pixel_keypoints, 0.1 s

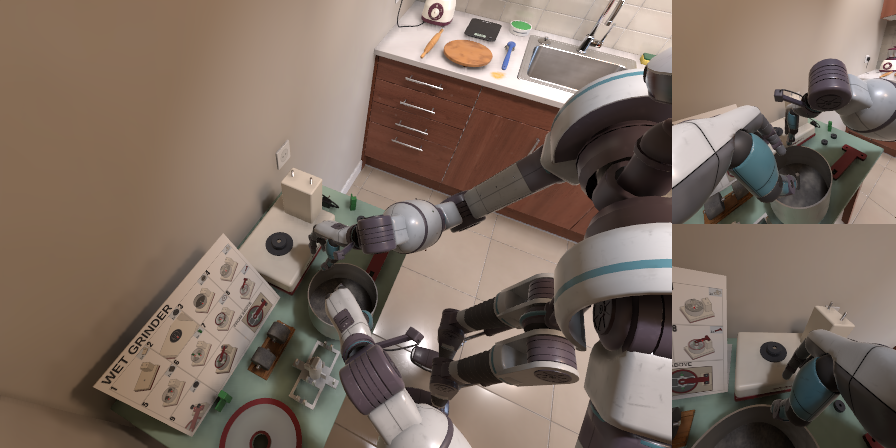R -48 96 998, -29 67 68, -54 -71 46, 23, tips 22 27 153, 22 88 154, 9 54 93. L 44 193 805, 20 17 96, 64 72 -26, 23, tips 22 -28 153, 22 -89 155, 8 -54 93. Base. Camera 1030, 4 -59 -81

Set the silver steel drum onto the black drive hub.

R498512490492563490483542494t500501500i500500500m500500500 L518625561529640546520623548t500500500i500500499m500500500 B500500500
